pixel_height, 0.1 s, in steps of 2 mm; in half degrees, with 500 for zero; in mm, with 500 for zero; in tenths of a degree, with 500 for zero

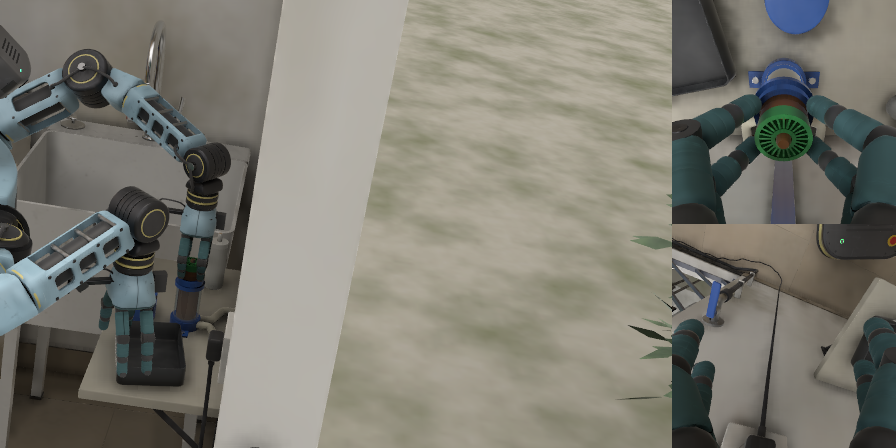R -178 867 1389, 0 100 0, -40 0 92, 112, tips 19 -66 131, 19 66 131, -19 66 131, -19 -66 131. L -117 934 1805, 0 100 0, 0 0 100, 32, tips 18 24 130, 19 -24 131, -19 -25 130, -19 24 131. Base. Camera 1913, 7 40 91, 98 -17 0

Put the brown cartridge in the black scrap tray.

R124343523t500500500i500500500m500500500r500500500 L191268488500500500494t500497499i500505499m500505499r500495499 B500500500
